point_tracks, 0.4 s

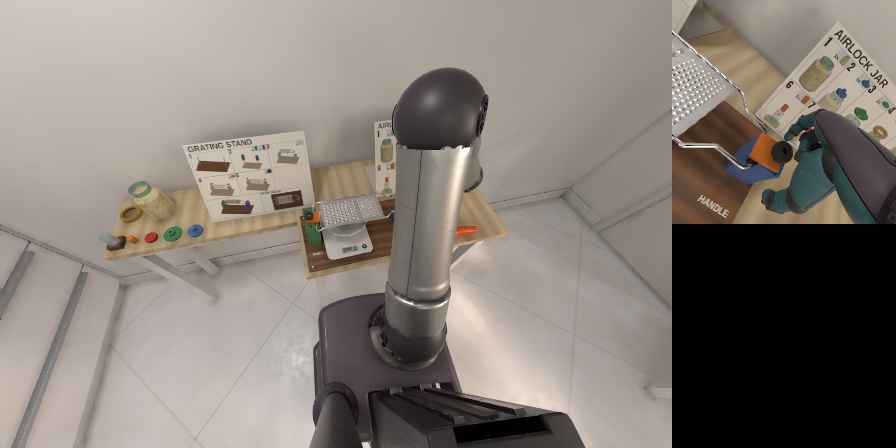R 267 -93 787, 0 54 84, -32 -80 51, 47, tips 15 4 123, 15 89 124, 7 44 74, -10 40 66, -21 39 59. Base. Camera 778, 0 -53 -84
0: (423.1, 171.0, 0.686)
1: (416.6, 203.5, 0.770)
2: (407.2, 189.2, 0.804)
3: (0.015, 0.004, 0.123)
4: (0.015, 0.089, 0.124)
5: (0.007, 0.044, 0.074)
6: (-0.010, 0.040, 0.066)
7: (-0.021, 0.039, 0.059)
base: (0.000, 0.000, 0.000)

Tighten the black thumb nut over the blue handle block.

0: (432.0, 175.3, 0.669)
1: (424.4, 208.0, 0.754)
2: (414.4, 193.2, 0.788)
6: (-0.010, 0.041, 0.066)
